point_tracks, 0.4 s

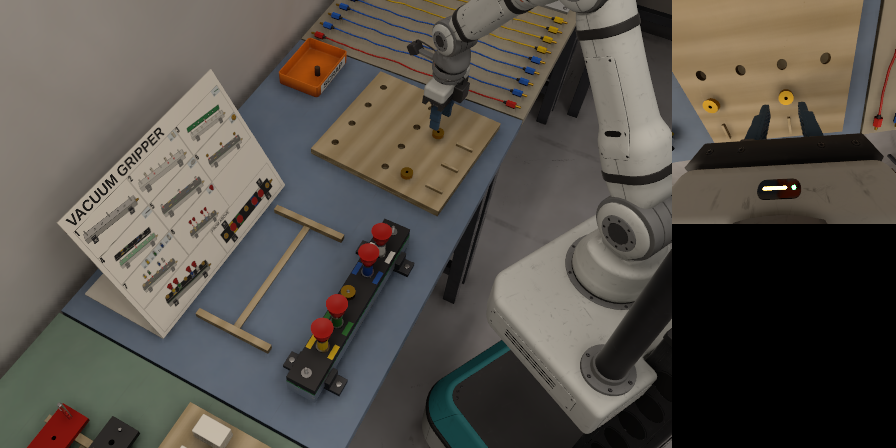R 227 -231 1519, 0 59 81, 58 -66 48, 40. Base. Camera 1177, 0 -59 -81
0: (447.1, 74.3, 1.422)
1: (432.6, 124.5, 1.505)
2: (446.8, 108.4, 1.534)
base: (0.000, 0.000, 0.000)

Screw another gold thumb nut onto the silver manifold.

0: (446.9, 77.1, 1.431)
1: (432.9, 126.8, 1.514)
2: (446.2, 110.2, 1.543)
